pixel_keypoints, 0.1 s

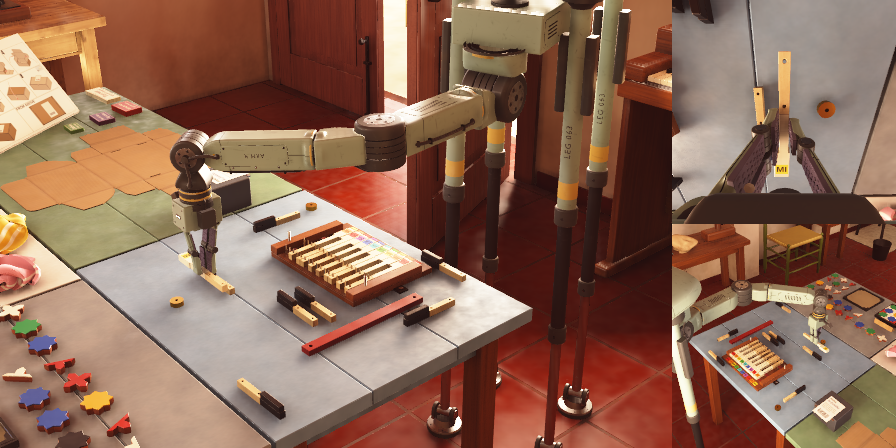R -270 81 1937, 3 90 45, -79 29 -53, 12. Base. Camera 999, -3 -89 -45

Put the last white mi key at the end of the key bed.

R379455509389533506380536511 B500500500
